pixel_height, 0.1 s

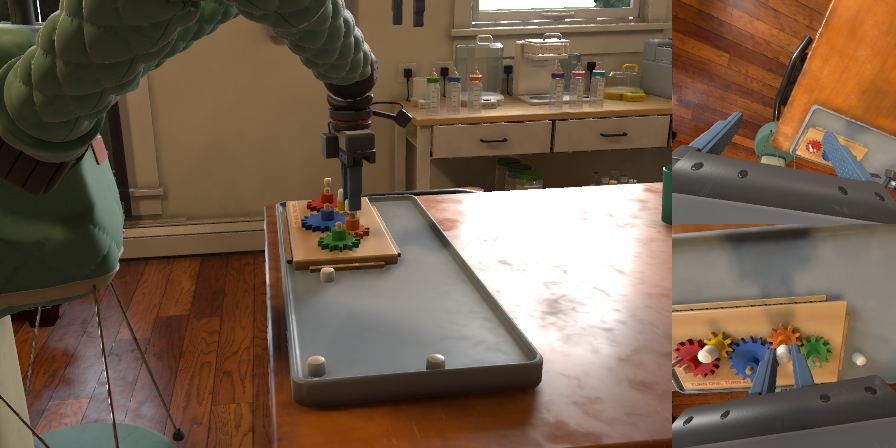R 18 320 1079, 0 100 0, 27 0 -96, 20. L 147 53 1487, 0 100 0, 26 0 -96, 110. Camera 420, -1 32 95, 100 3 0

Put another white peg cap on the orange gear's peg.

R352203094500500500481 L407019367
